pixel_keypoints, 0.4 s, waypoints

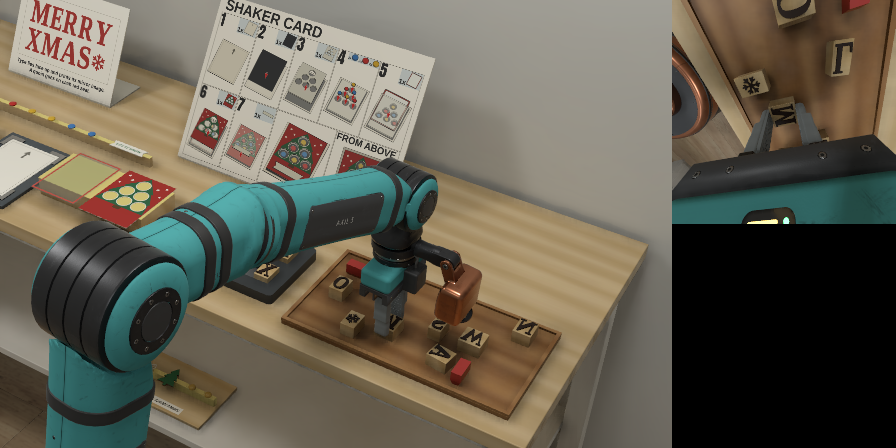R 79 140 1649, -4 80 60, 54 -49 69, 33. Camera 1923, 4 -80 -59

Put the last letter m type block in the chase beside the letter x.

R558513487545623490559599486
